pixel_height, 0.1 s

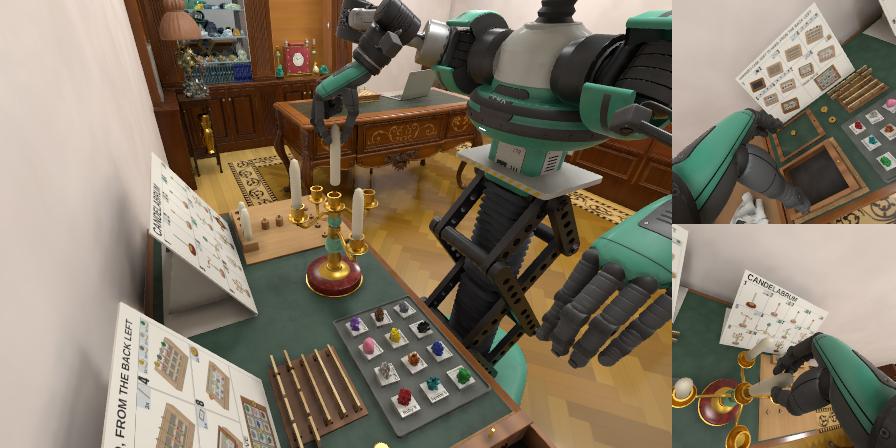R -1 210 656, 0 100 2, -100 0 2, 14, tips 15 31 124, 24 59 126, 7 60 126, -10 43 56, -22 42 51. L 263 264 242, 0 100 -1, 91 0 40, 96, tips 15 12 123, 21 -106 124, 4 -106 125, -13 -107 122, -28 -104 102. Base. Camera 579, 0 53 85, 100 0 0

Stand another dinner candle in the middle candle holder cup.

R333141358500500500487t501512497i498494498m500494498r500500500l501500500 L592315315 B500500500
